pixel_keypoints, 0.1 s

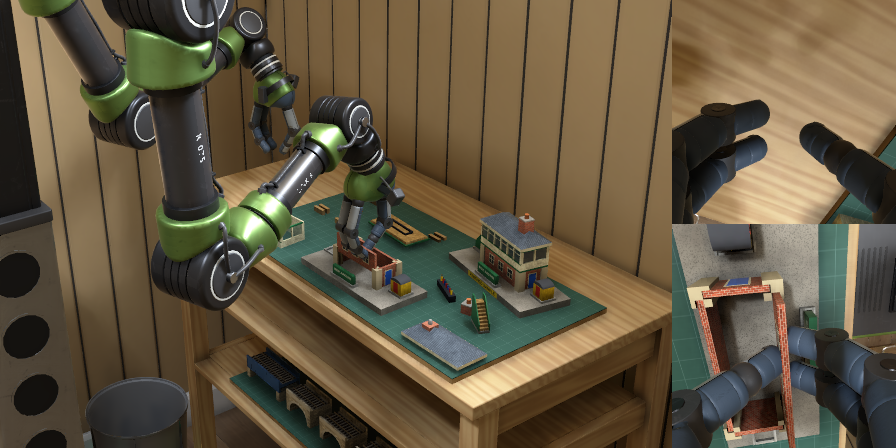R 45 38 1708, -9 93 37, -79 16 -59, 0, tips 0 -7 144, 12 7 146, -12 7 146. L -120 -158 2095, 2 90 44, 83 23 -51, 18, tips 0 18 145, 12 -17 147, -12 -17 147. Base. Camera 862, -1 -90 -44

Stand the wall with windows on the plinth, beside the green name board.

R533444504t500528482i500476486m500473484 L437297500446384501433379499t500499500i500500500m500500500 B500500500
